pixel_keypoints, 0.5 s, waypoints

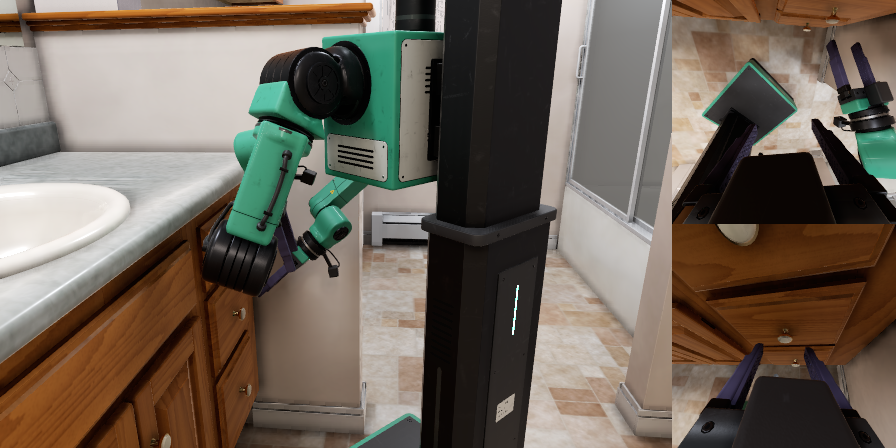R -171 155 1194, -73 67 12, 12 -5 99, 60. L -90 63 1003, 25 89 38, -3 -38 92, 80. Camera 638, -2 -95 -30

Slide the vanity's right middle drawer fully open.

R464555504425609504433600504 L438477505
